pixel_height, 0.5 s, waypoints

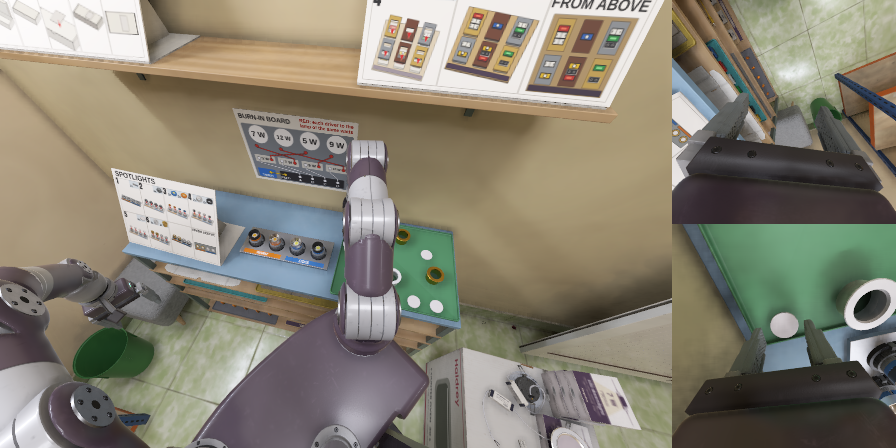R 73 773 600, 0 100 -1, -31 -1 -95, 55. L -569 689 210, 0 100 0, -74 0 -67, 94. Base. Head -42 53. Camera 819, 0 80 60, 100 0 0

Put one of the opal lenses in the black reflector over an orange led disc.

R352224022501500500481 L136310130500500500500 B500500500 E501500
